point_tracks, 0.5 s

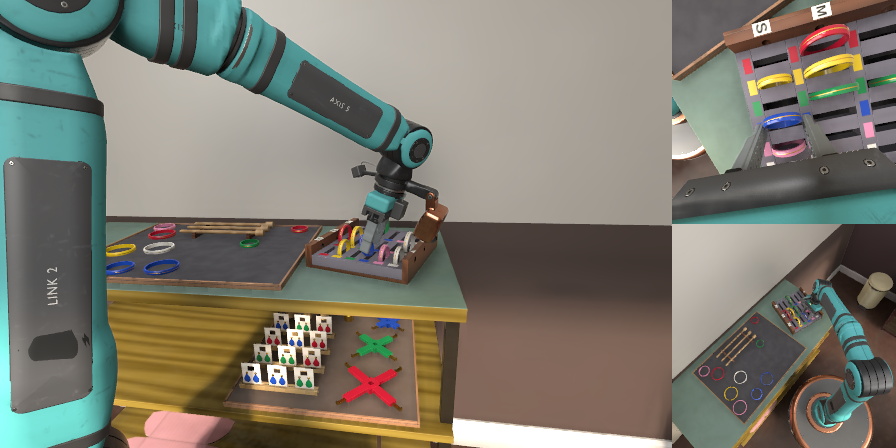R 76 41 800, -25 88 40, 46 -25 85, 50. Camera 314, -3 -96 -27
0: (387.1, 191.1, 0.753)
1: (363.6, 246.6, 0.771)
2: (375.9, 237.1, 0.830)

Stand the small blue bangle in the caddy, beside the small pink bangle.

0: (382.6, 190.8, 0.756)
1: (367.1, 248.9, 0.769)
2: (378.9, 239.4, 0.827)
